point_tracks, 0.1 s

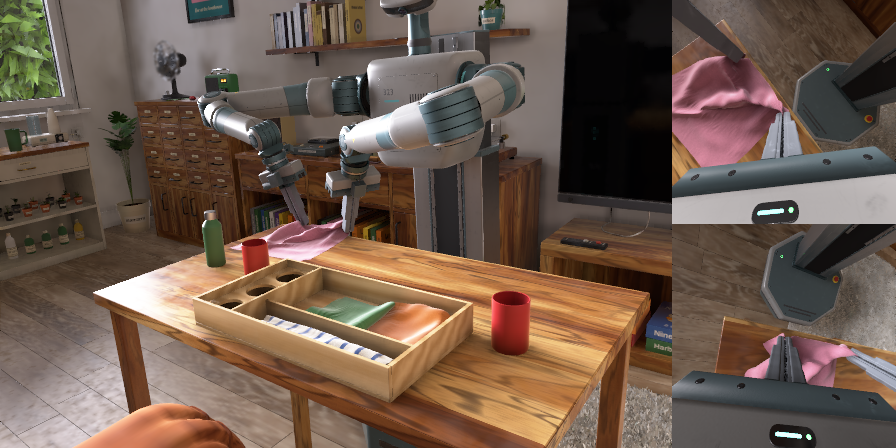R -94 -9 1586, 38 89 24, 77 -16 -62, 2. L 32 6 1481, -7 79 60, 93 -17 34, 2. Base. Camera 460, -6 -96 -28
0: (284.3, 181.0, 1.557)
1: (298.7, 220.3, 1.592)
2: (304.4, 219.0, 1.579)
10: (351.3, 187.4, 1.409)
11: (351.0, 224.5, 1.485)
12: (343.4, 225.9, 1.478)
base: (0.000, 0.000, 0.000)

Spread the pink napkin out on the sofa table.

0: (285.0, 181.4, 1.558)
1: (299.0, 220.7, 1.595)
2: (305.4, 219.3, 1.580)
10: (351.6, 188.2, 1.411)
11: (351.2, 225.1, 1.487)
12: (344.3, 226.5, 1.480)
